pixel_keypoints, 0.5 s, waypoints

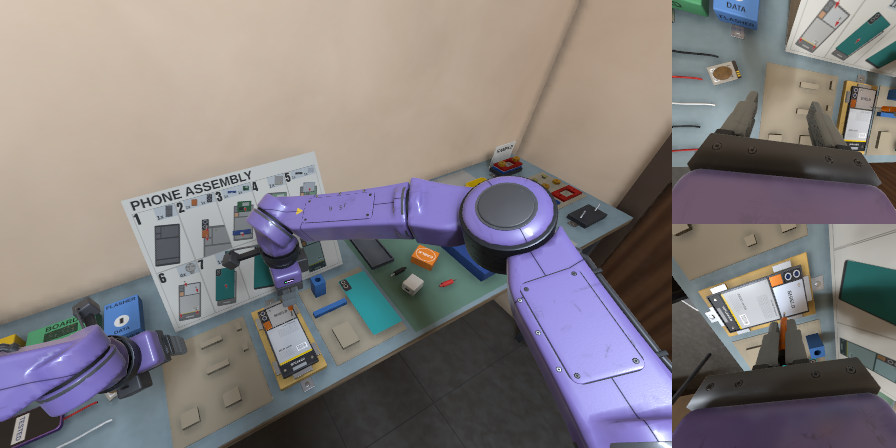R -100 151 667, 0 75 66, -37 -62 69, 11. L -309 230 554, -8 33 94, 89 -40 22, 70. Base. Camera 1450, 0 -75 -66

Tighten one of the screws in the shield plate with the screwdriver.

R446547506448609514455602497 L283703501347678501295716501 B500500500
